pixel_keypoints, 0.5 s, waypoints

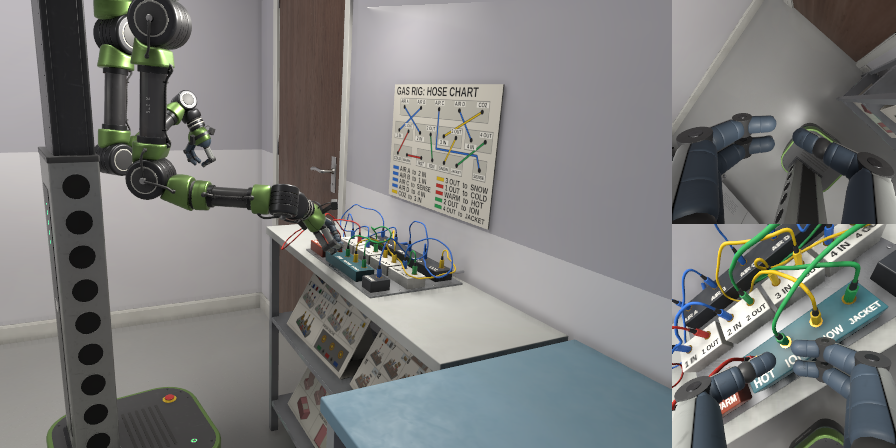R 12 61 1469, 63 69 36, -3 49 -87, 15, tips 0 -17 130, 12 15 130, -12 16 130. L -507 -219 1946, -12 83 55, 86 37 -36, 16, tips 0 17 130, 12 -16 131, -12 -16 130. Base. Camera 1334, 3 -97 -24

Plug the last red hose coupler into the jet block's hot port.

R483490506509527509509540504t500499500i500500500m500499500 L364367500369415499360408501t500500500i500501500m500501500 B500500500
